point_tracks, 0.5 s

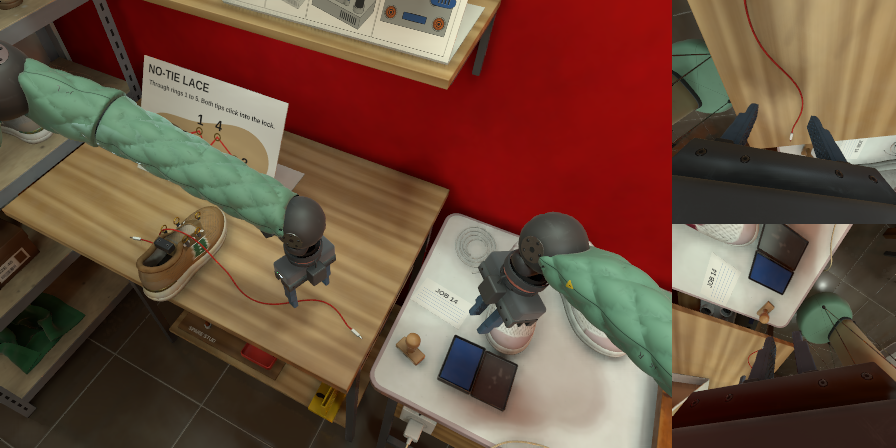R 247 161 803, -25 64 73, 21 77 -60, 24. L -54 133 956, 3 65 76, 77 -50 40, 70. Base. Camera 928, -1 -62 -79
0: (517.9, 278.5, 0.716)
1: (475.3, 306.2, 0.817)
2: (485.7, 329.5, 0.790)
10: (303.2, 252.9, 0.864)
11: (325.3, 276.5, 0.973)
12: (290.3, 301.3, 0.938)
base: (0.000, 0.000, 0.000)

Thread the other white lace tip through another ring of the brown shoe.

0: (518.3, 278.8, 0.716)
1: (475.6, 306.5, 0.816)
2: (486.0, 329.8, 0.790)
10: (348.0, 287.4, 0.875)
11: (358.9, 303.4, 0.989)
12: (335.4, 331.4, 0.951)
base: (0.000, 0.000, 0.001)
